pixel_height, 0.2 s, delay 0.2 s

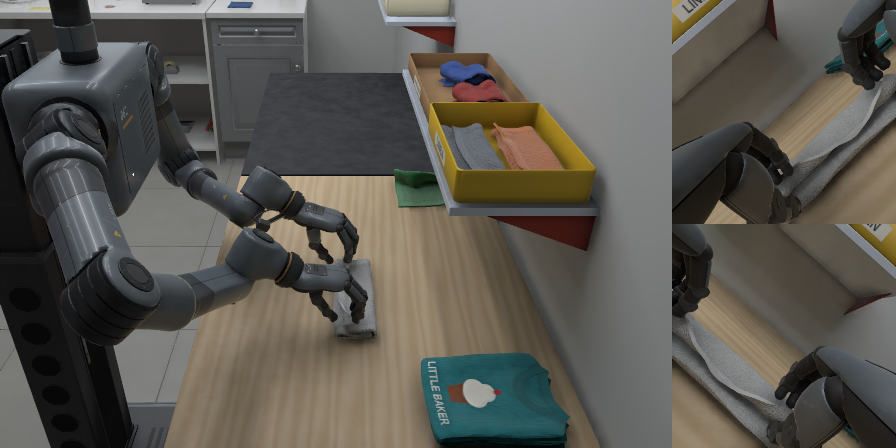R 16 738 912, 31 95 0, 95 -31 9, 25, tips 17 26 123, 25 67 124, 6 68 124, -14 68 121. L 7 739 1100, 30 95 0, -94 30 14, 23, tips 17 -27 124, 25 -66 125, 6 -67 124, -14 -67 121. Base. Camera 782, 0 51 86, 100 0 0

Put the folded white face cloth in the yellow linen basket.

R328310043500499524505t500497500i500503500m500502500r500502500 L326256042500500524508t500503500i500497500m500497500r500497500 B500500500
